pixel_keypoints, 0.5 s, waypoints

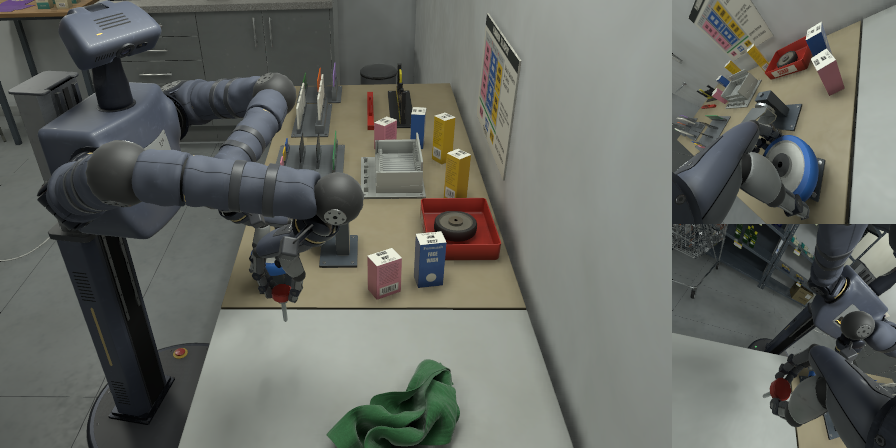R -89 109 962, 4 83 55, -87 -24 42, 25, tips 15 25 124, 24 65 126, 7 66 125, -10 43 56, -22 42 51. L -125 65 1225, 3 83 55, -75 38 -53, 95, tips 15 10 124, 21 -99 125, 4 -100 125, -13 -96 122, -28 -95 107. Base. Camera 801, -3 -83 -55

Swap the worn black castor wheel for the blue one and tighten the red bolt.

R438507500452602503437593497t503522493i497486496m500491496r500499500l500500500 L433453496419543499457514493t501476504i499514502m500505501r500502500l500500500 B500500500
